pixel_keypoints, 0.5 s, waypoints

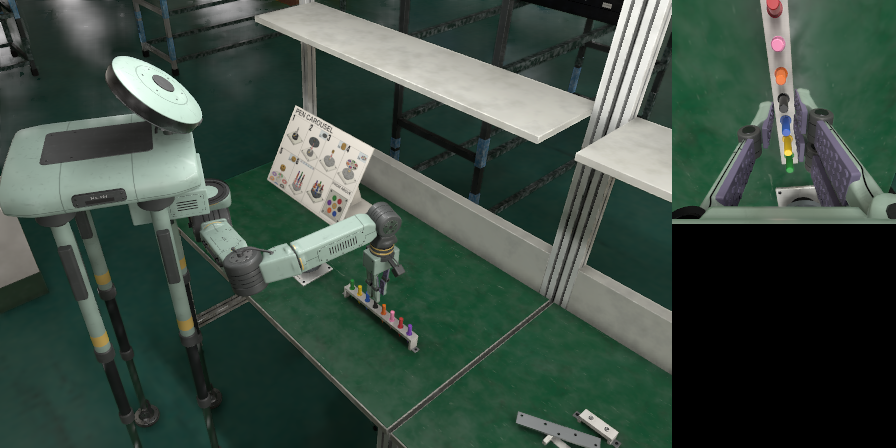R 117 184 1592, -1 80 60, -82 34 -46, 20. Base. Camera 2013, 0 -80 -60

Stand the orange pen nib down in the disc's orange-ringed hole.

R551557493553602494542611493 B500500500
